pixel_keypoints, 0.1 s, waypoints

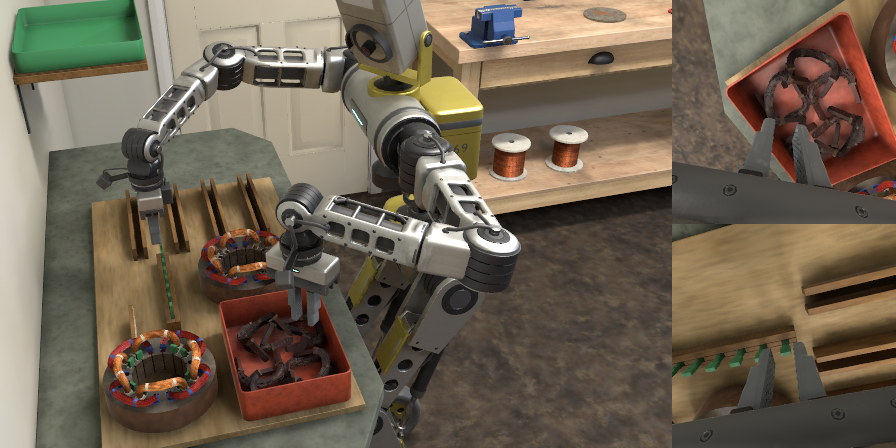R -376 22 1685, 1 84 55, -27 -52 81, 21. L -52 150 1344, 1 84 55, -87 -26 42, 21. Base. Camera 1028, -1 -84 -54

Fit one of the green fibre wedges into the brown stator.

R313450506322532505319516505 L465545500 B500500500
